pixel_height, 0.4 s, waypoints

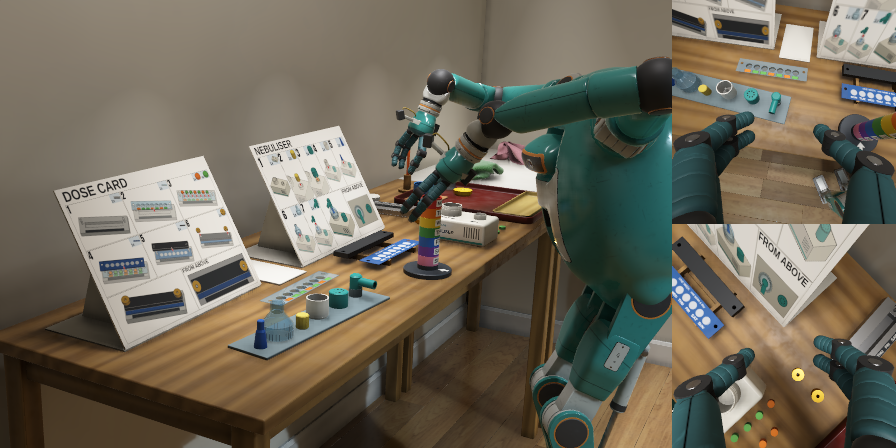R 196 428 2272, -36 92 -12, -35 -2 94, 65, tips 0 -42 146, 12 40 147, -12 41 147. L 172 398 1672, -57 79 24, 39 0 92, 65, tips 0 42 146, 12 -40 147, -12 -40 147. Base. Camera 602, 1 25 97, 100 -3 0

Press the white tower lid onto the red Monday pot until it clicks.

R391167136502511493501t500500500i500501500m500501500 L416206203500500500501t500500500i500499500m500500500 B500500500
